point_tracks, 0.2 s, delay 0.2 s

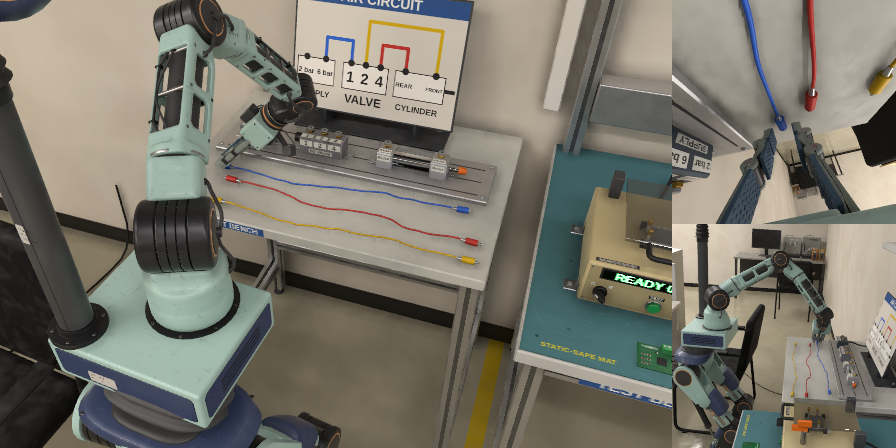R -261 -159 1536, -66 41 63, -29 62 -72, 27. Camera 911, -1 -76 -65
0: (255.0, 131.0, 1.461)
1: (229.7, 151.0, 1.553)
2: (221.6, 161.8, 1.519)

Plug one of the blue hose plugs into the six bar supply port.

0: (255.3, 135.0, 1.467)
1: (230.1, 154.7, 1.559)
2: (222.2, 165.2, 1.526)
